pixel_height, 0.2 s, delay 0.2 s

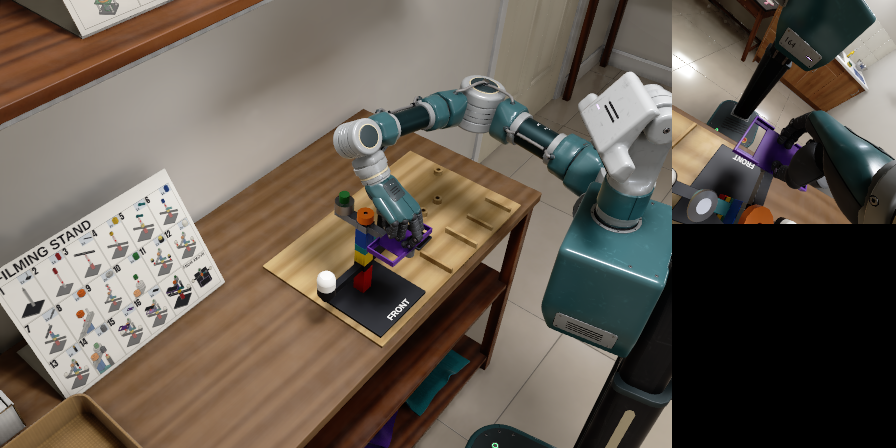R 133 942 966, -1 100 0, 76 1 -65, 26, tips 15 27 123, 23 69 124, 6 69 124, -10 40 63, -21 39 57. Base. Camera 1179, 0 69 73, 100 -1 0

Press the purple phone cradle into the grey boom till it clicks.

R399235237500500500511t500492501i501507501m500505502r500500503l500500502 B500500500
